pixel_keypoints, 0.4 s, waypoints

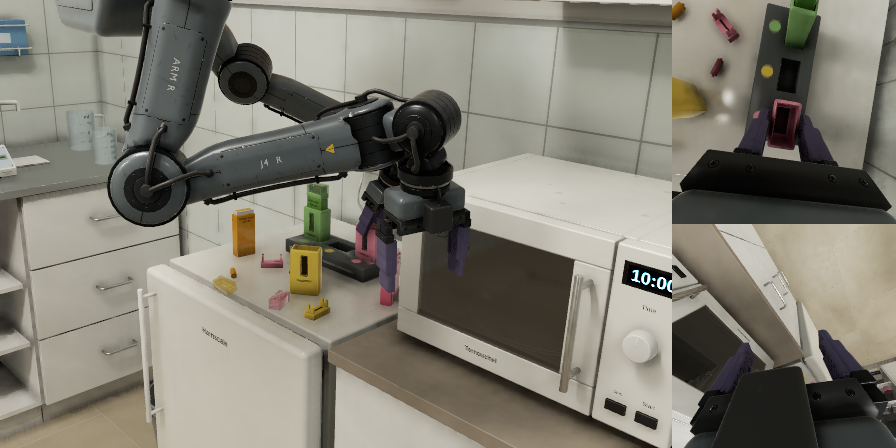R 116 65 964, 2 91 42, -92 18 -34, 94. L 78 5 1597, -33 75 58, 72 -20 67, 42. Base. Camera 615, 2 -95 -31

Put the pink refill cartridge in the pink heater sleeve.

R587447500 L556424484549482487525490488 B500500500
